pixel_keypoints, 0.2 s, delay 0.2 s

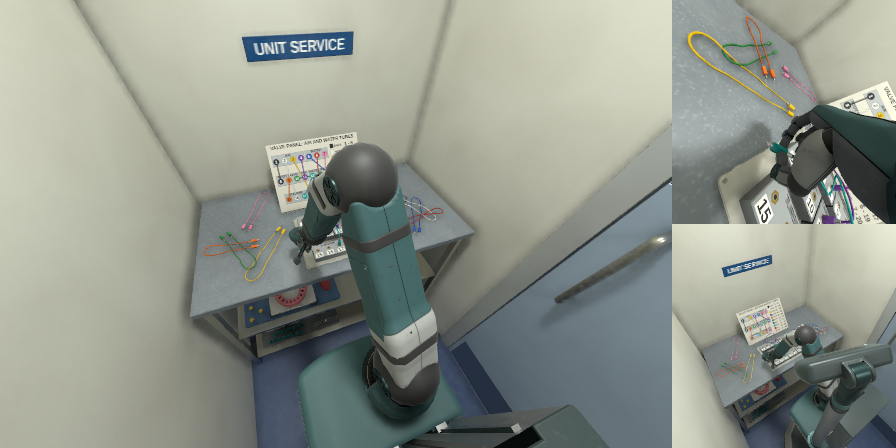R -123 89 857, 15 55 82, -71 -52 47, 0, tips 17 35 106, 21 56 108, 6 44 64. Base. Head -19 47. Camera 740, 0 -68 -73

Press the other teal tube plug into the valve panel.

R465473425478500442474496442t501511495i500491495m500501500 B500500500
